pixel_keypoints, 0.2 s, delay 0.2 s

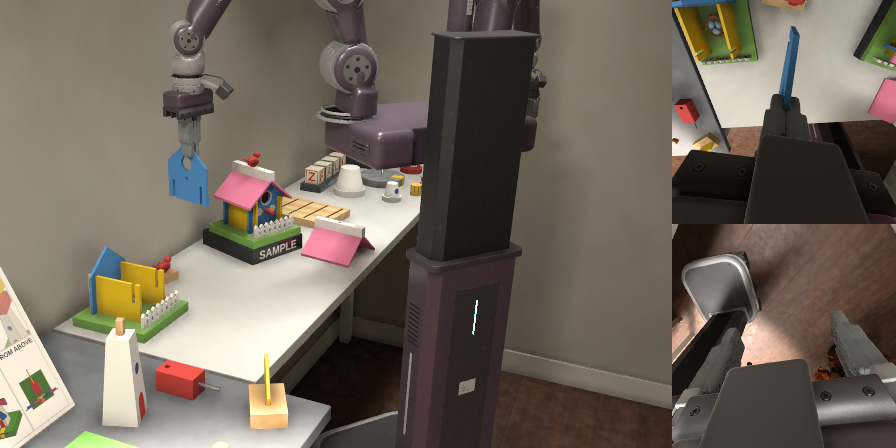R 490 -273 2098, -4 94 35, 86 -15 49, 94. L -299 -152 1580, -4 94 35, 59 -26 76, 5. Base. Camera 734, 4 -94 -34

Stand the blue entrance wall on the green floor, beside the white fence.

R683284500662352500693347500 L319322442327414438317414449 B500500500
